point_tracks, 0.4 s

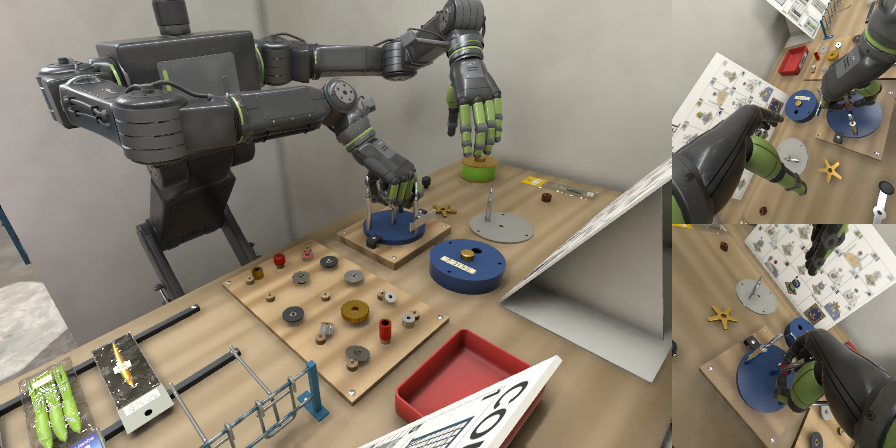R 109 -29 734, 7 87 49, 88 18 -44, 7, tips 17 31 107, 18 62 108, 6 44 65, -10 42 58, -21 41 52. L 233 -157 725, 7 86 50, -3 -50 86, 96, tips 15 12 123, 21 -106 124, 4 -106 125, -13 -107 122, -28 -104 102. Base. Camera 408, -7 -87 -49
0: (393.2, 146.5, 0.675)
1: (386.0, 206.5, 0.740)
2: (399.5, 208.9, 0.728)
3: (0.017, 0.031, 0.107)
4: (0.018, 0.062, 0.108)
5: (0.006, 0.044, 0.065)
6: (-0.010, 0.042, 0.058)
7: (-0.021, 0.041, 0.052)
10: (466.4, 70.9, 0.665)
11: (450.8, 129.8, 0.776)
12: (470.1, 149.4, 0.675)
13: (0.015, 0.012, 0.123)
14: (0.021, -0.106, 0.124)
15: (0.004, -0.106, 0.125)
16: (-0.013, -0.107, 0.122)
17: (-0.028, -0.104, 0.102)
base: (0.000, 0.000, 0.000)

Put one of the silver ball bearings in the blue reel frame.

0: (392.9, 152.5, 0.682)
1: (387.6, 211.8, 0.745)
2: (397.5, 213.6, 0.737)
3: (0.017, 0.033, 0.106)
4: (0.019, 0.058, 0.107)
6: (-0.010, 0.042, 0.057)
10: (466.3, 70.8, 0.665)
11: (450.7, 129.7, 0.776)
12: (470.0, 149.2, 0.676)
